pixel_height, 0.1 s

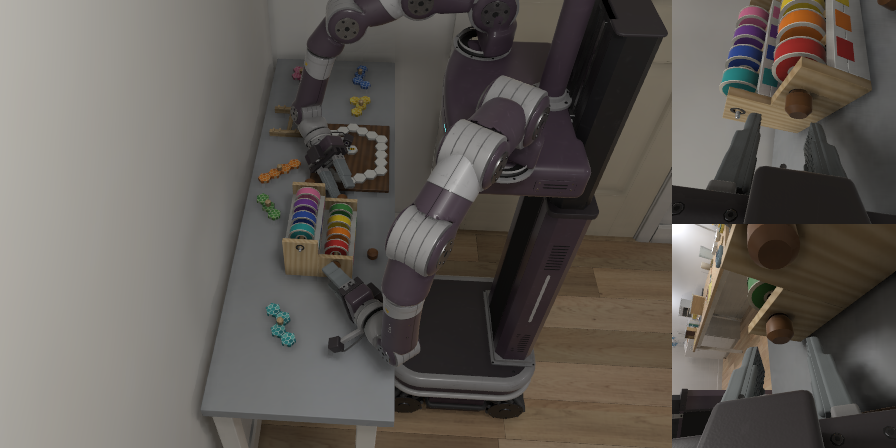R 10 1051 1042, 39 37 -84, -63 78 5, 40. L -8 1041 772, -54 18 82, 24 97 -6, 41. Base. Camera 1106, 0 75 66, 100 0 0

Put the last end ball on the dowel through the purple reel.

R339184057502500527500 L331263101479493481500 B500500500
